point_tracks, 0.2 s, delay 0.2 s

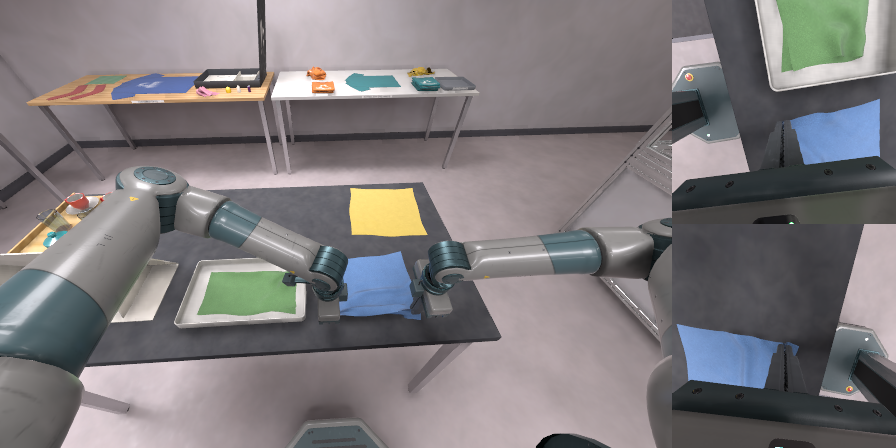R 225 239 698, -1 63 78, 6 78 -63, 2. L -19 250 687, -1 63 77, -6 -77 63, 3. Base. Camera 685, 0 -70 -71
0: (427.3, 289.9, 0.604)
1: (413.7, 303.9, 0.705)
2: (415.7, 311.6, 0.691)
10: (327.3, 295.5, 0.594)
11: (327.9, 308.9, 0.695)
12: (328.2, 317.1, 0.680)
base: (0.000, 0.000, 0.000)

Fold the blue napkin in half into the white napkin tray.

0: (429.6, 295.0, 0.592)
1: (416.4, 313.0, 0.685)
2: (418.9, 321.2, 0.668)
10: (327.1, 301.1, 0.582)
11: (328.1, 318.4, 0.675)
12: (328.4, 327.0, 0.658)
